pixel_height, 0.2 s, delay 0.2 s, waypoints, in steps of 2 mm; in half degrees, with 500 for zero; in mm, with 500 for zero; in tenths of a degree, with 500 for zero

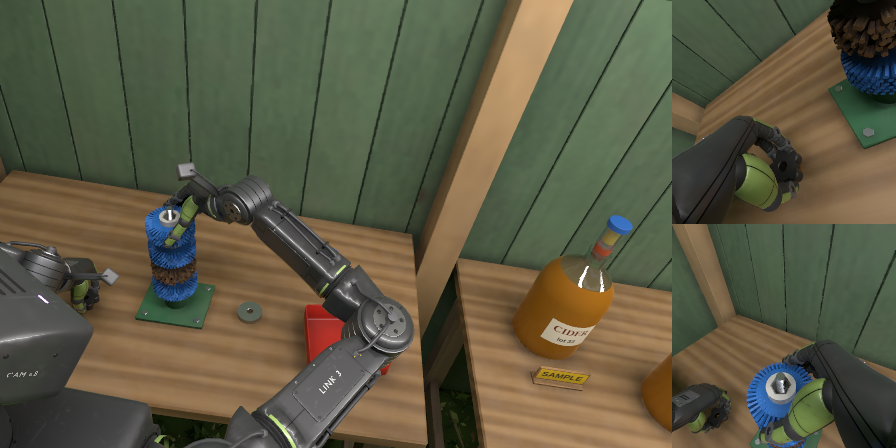R -212 673 717, -61 79 -11, -18 -1 98, 83, tips 13 0 125, 21 99 126, 4 96 126, -13 96 122, -28 97 106. L -381 870 669, 0 100 0, 10 0 -99, 24, tips 13 -26 124, 26 -66 126, 4 -66 125, -10 -43 56, -22 -42 51. Base. Camera 1674, 10 66 75, 99 -15 0

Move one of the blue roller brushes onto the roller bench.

R167197531500500500486t506546495i499472503m500489500r500500500l500500500 L085299403499499500485t500478493i495513496m501516493r500500500l501501501 B500501500
